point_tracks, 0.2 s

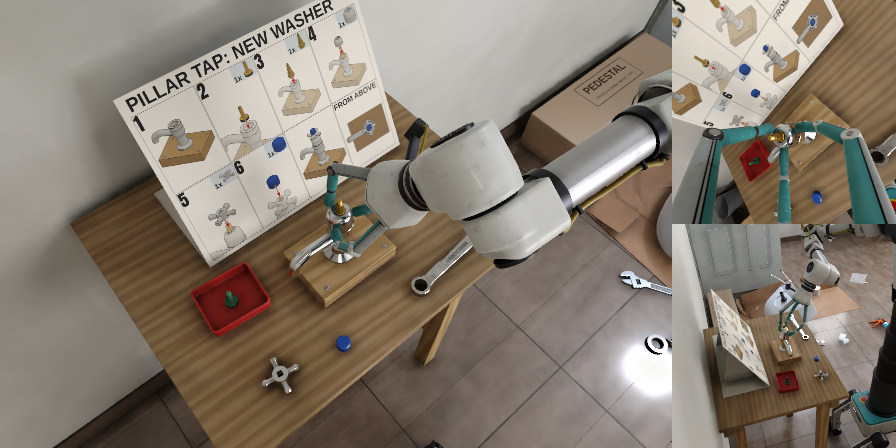R 8 -13 786, -42 15 90, 64 74 18, 38, tips 0 -24 199, 23 13 199, -23 13 200. Base. Camera 1633, 0 -53 -85
0: (381.3, 198.6, 0.679)
1: (327.5, 198.9, 0.781)
2: (353.0, 228.7, 0.791)
3: (0.000, -0.024, 0.199)
4: (0.023, 0.013, 0.199)
5: (-0.023, 0.013, 0.200)
base: (0.000, 0.000, 0.000)

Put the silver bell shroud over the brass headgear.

0: (381.2, 196.8, 0.675)
1: (325.9, 195.7, 0.777)
2: (354.7, 229.0, 0.789)
3: (0.000, -0.029, 0.199)
4: (0.027, 0.015, 0.199)
5: (-0.027, 0.016, 0.200)
